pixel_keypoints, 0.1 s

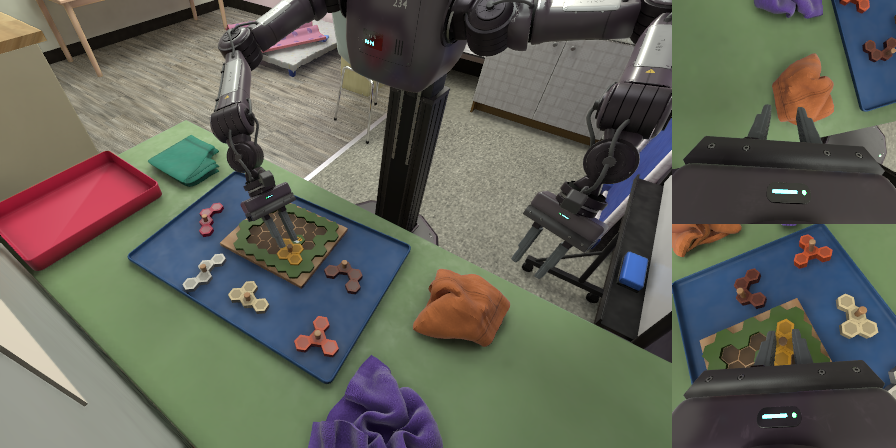R -115 35 845, 41 89 18, -78 45 -43, 23. L 351 71 658, -35 81 47, -61 -58 54, 36. Base. Camera 710, 1 -69 -73

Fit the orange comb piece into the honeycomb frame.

R422445490453510488431525485 L709483517656551509683579511 B500500500
